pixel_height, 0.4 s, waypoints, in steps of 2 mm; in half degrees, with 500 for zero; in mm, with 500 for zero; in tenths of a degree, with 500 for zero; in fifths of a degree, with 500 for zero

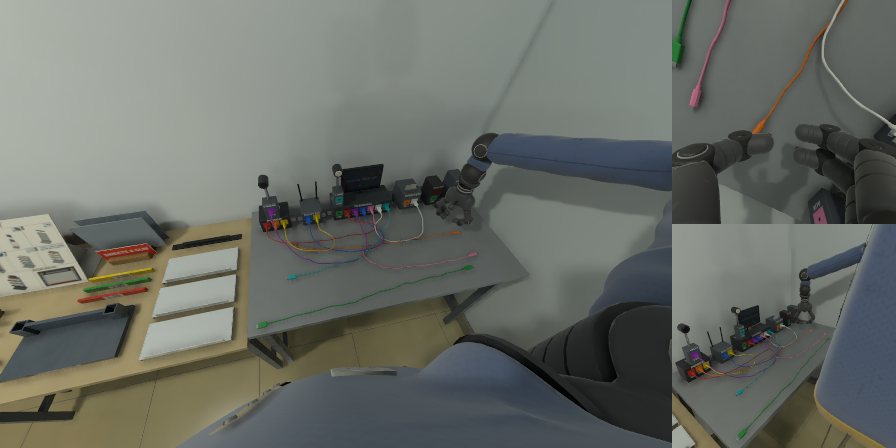R 504 759 657, 7 100 3, -65 2 76, 22, tips 0 -23 158, 15 22 160, -15 22 160. Base. Head -12 50. Camera 1617, 0 77 64, 100 1 0

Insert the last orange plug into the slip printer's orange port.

R457226413499558505499t500500500i500501500m500500500 B500500500
